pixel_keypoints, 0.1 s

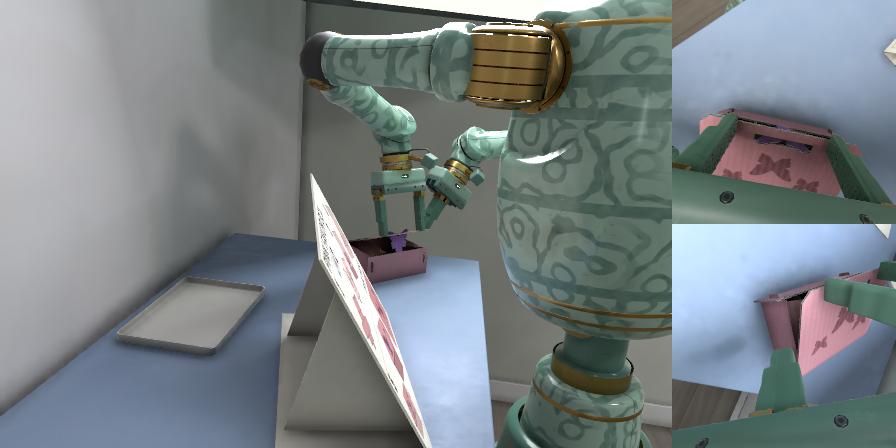R 206 -2 1324, -53 84 -8, -65 -46 -60, 0. L 139 7 1222, 9 99 7, -84 11 -53, 88. Base. Camera 467, 5 -96 -29

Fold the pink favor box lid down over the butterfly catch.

R615432500592501502585493499 L561428500543518498586508501 B500500500
